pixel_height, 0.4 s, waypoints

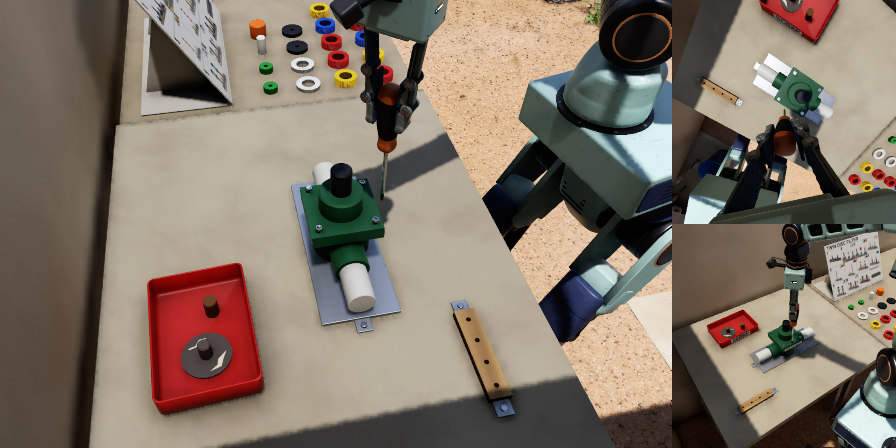R 70 443 602, 0 100 2, -86 -1 51, 29. Base. Camera 717, 0 74 67, 100 -1 0

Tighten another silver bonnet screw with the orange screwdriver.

R359134276499409499471
